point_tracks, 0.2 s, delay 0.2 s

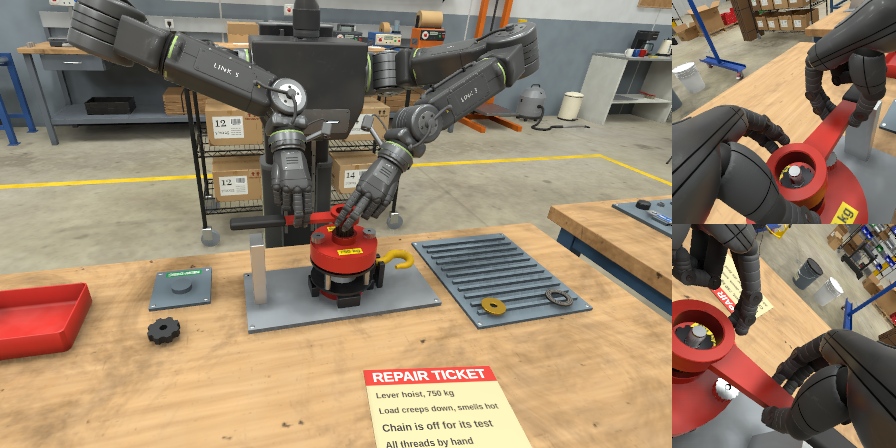R -65 -12 693, -5 87 49, 24 48 -84, 17, tips 12 25 105, 20 54 105, 5 54 105, -8 35 48, -18 34 44. L 23 -19 711, -49 69 53, 27 -46 85, 64, tips 13 -1 105, 20 -78 106, 5 -78 105, -8 -34 55, -18 -33 50. Base. Camera 508, 4 -87 -49
0: (299.0, 151.3, 0.635)
1: (296.7, 211.3, 0.709)
2: (300.1, 221.1, 0.677)
3: (0.012, 0.025, 0.105)
4: (0.020, 0.054, 0.105)
5: (0.005, 0.054, 0.105)
6: (-0.008, 0.035, 0.048)
7: (-0.018, 0.034, 0.044)
10: (383.7, 161.5, 0.647)
11: (352.9, 202.9, 0.747)
12: (341.6, 223.1, 0.676)
13: (0.013, -0.001, 0.105)
14: (0.020, -0.078, 0.106)
15: (0.005, -0.078, 0.105)
16: (-0.008, -0.034, 0.055)
17: (-0.018, -0.033, 0.050)
base: (0.000, 0.000, 0.000)

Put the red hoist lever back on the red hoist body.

0: (298.7, 151.1, 0.634)
1: (297.1, 213.0, 0.702)
2: (299.1, 219.0, 0.683)
3: (0.015, 0.046, 0.097)
4: (0.018, 0.043, 0.102)
5: (0.005, 0.045, 0.101)
6: (-0.008, 0.034, 0.048)
10: (380.5, 160.8, 0.648)
11: (350.0, 202.2, 0.748)
12: (338.3, 222.4, 0.676)
